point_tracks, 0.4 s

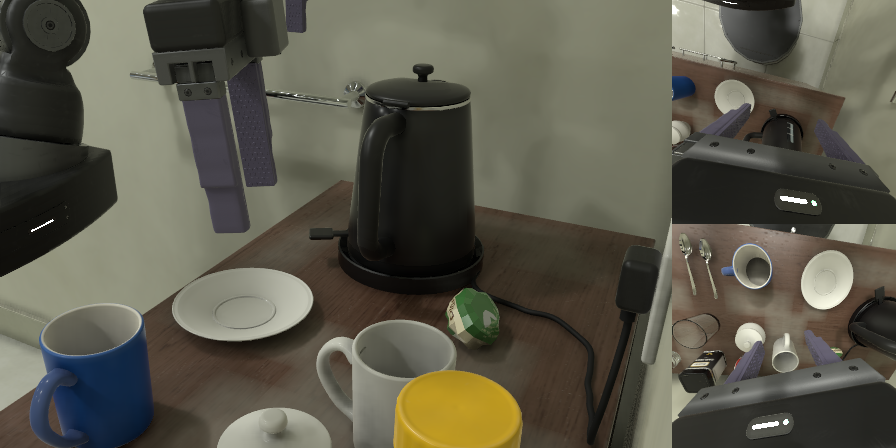R -67 -24 501, 11 89 44, 16 -45 88, 70. L -78 -228 788, 0 91 42, 47 -37 80, 110. Camera 397, 0 -91 -42
0: (214.3, 25.1, 0.448)
1: (226.7, 216.8, 0.461)
2: (260.2, 167.4, 0.540)
10: (263.8, -85.3, 0.738)
11: (297.1, 20.5, 0.840)
12: (235.5, 35.8, 0.736)

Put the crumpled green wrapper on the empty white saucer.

0: (270.2, 59.6, 0.478)
1: (314.3, 231.7, 0.497)
2: (303.4, 184.8, 0.573)
10: (263.6, -85.3, 0.738)
11: (297.0, 20.5, 0.840)
12: (235.4, 35.8, 0.736)
